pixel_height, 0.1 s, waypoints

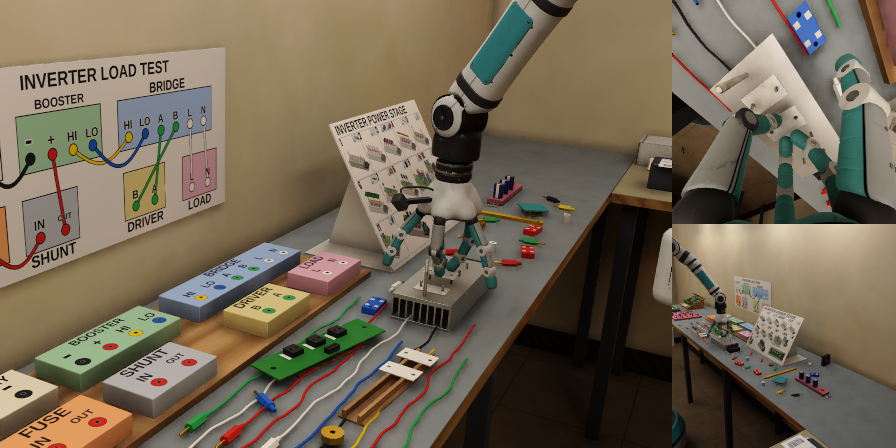R 202 447 1211, -1 100 0, 46 0 89, 18, tips 0 -18 147, 90 -29 145, 8 15 146, -8 14 146, -90 -29 145. Base. Camera 523, 1 30 95, 100 -5 0

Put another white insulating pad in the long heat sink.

R442268069500500500485t500509496i501500499m497493497r502493497l500500500
